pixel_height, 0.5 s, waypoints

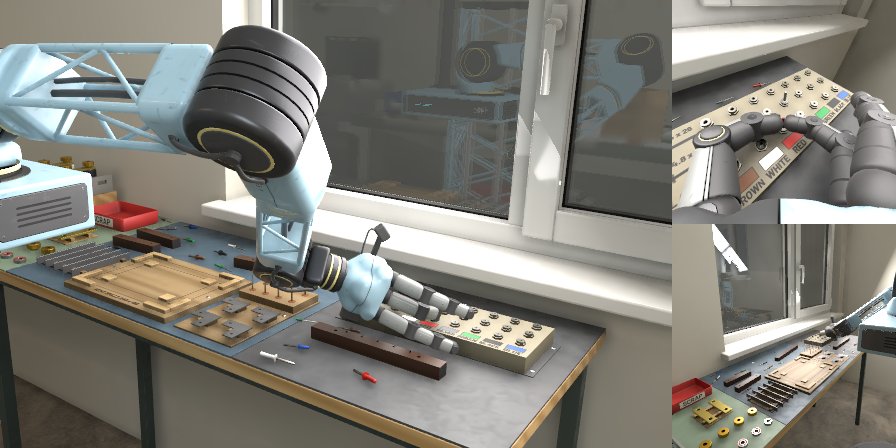R 179 457 1098, 92 36 15, 18 -5 -98, 0, tips 0 -14 158, 30 95 176, 0 10 161, -30 95 176. Camera 509, 1 27 96, 100 -2 0

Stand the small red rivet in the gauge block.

R433299066500500500516t500492500i500518490m500509499r500521488
